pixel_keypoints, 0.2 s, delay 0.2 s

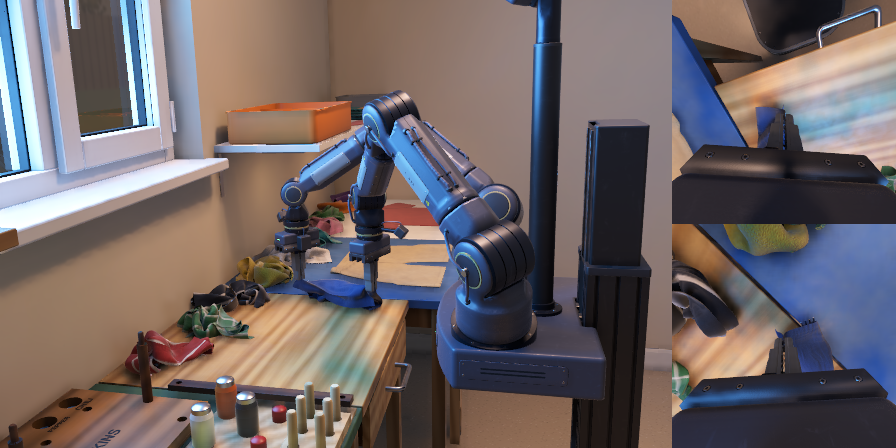R -98 135 1758, 4 97 22, 82 -16 55, 2. L 86 151 1621, 4 97 23, -61 20 -77, 2. Base. Camera 1353, -4 -97 -23

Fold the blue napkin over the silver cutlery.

R454514483452582481462579484 L532524486531597488534594485 B500500500
